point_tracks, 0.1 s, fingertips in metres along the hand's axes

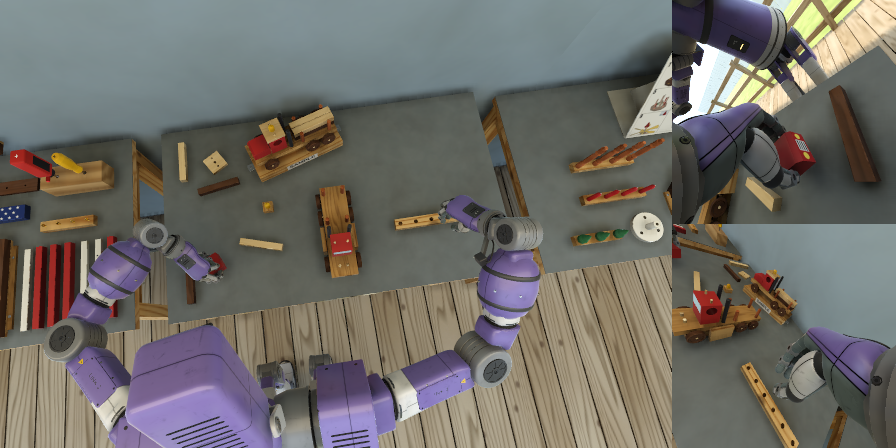R 294 -4 973, 1 25 97, -61 -77 20, 15, tips 15 32 125, 24 62 126, 6 61 125, -10 41 66. L -369 125 1128, 29 4 96, -55 -81 20, 47, tips 15 -14 124, 24 -76 125, 6 -76 125, -10 -40 61. Base. Camera 1181, 0 -25 -97
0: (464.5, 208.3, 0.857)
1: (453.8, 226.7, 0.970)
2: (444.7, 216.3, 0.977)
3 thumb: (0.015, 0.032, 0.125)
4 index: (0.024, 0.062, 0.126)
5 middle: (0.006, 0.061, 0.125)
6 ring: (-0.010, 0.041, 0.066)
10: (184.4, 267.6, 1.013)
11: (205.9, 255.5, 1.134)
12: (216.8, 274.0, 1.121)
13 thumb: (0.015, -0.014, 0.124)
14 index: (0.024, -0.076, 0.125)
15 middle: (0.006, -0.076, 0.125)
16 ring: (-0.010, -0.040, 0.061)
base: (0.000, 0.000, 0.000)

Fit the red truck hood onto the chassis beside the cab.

0: (464.6, 208.3, 0.857)
1: (454.0, 226.8, 0.970)
2: (444.7, 216.2, 0.977)
5 middle: (0.006, 0.062, 0.125)
10: (200.7, 269.9, 0.992)
11: (220.1, 258.6, 1.113)
12: (230.9, 271.8, 1.103)
13 thumb: (0.016, -0.038, 0.120)
14 index: (0.023, -0.065, 0.123)
15 middle: (0.006, -0.063, 0.122)
16 ring: (-0.010, -0.041, 0.059)
